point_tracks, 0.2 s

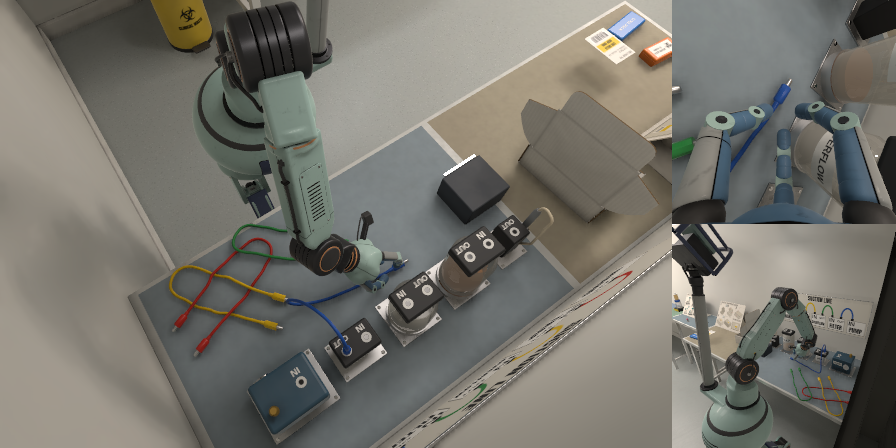R 112 98 985, 59 20 78, 56 59 -58, 30, tips 0 -23 147, 20 11 147, -20 11 146. Base. Camera 991, -2 -41 -91
0: (355.6, 259.1, 0.891)
1: (378.2, 259.4, 0.999)
2: (392.2, 273.9, 0.970)
3: (0.000, -0.023, 0.147)
4: (0.020, 0.011, 0.147)
5: (-0.020, 0.011, 0.146)
base: (0.000, 0.000, 0.000)

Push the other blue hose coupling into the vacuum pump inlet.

0: (355.5, 258.8, 0.891)
1: (378.1, 259.4, 1.000)
2: (392.0, 273.9, 0.971)
3: (0.000, -0.023, 0.146)
4: (0.020, 0.012, 0.147)
